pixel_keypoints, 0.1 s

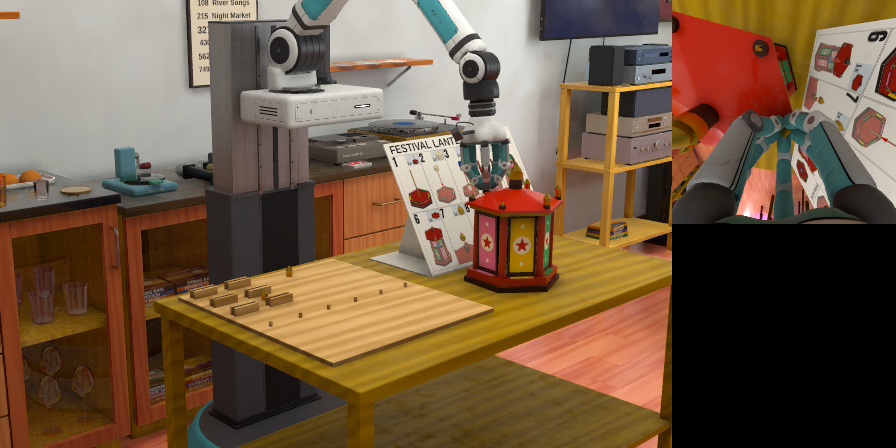R 332 -90 2064, 8 99 15, 13 -16 98, 9, tips 0 -11 146, 11 -5 146, 8 11 146, -8 10 145, -11 -3 145. Base. Camera 605, 0 -97 -24

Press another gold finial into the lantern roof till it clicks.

R645358500648440499648437502t500499500i501500500m500501500r500501500l499500500 B500500500
